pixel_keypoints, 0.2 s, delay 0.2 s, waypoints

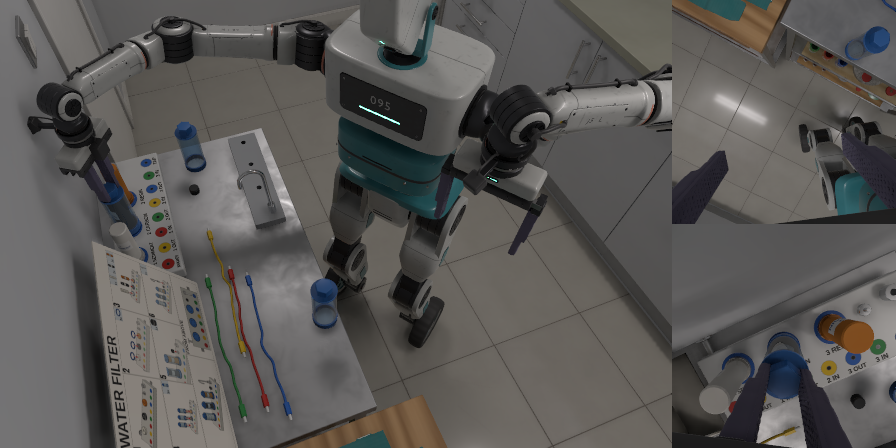R -521 -79 1191, 0 58 81, 21 -79 57, 32. L 243 6 899, 0 58 81, -84 -45 32, 128. Base. Camera 1962, 0 -58 -81

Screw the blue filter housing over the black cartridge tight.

R253393500269450510277445490 L656437500 B501500500
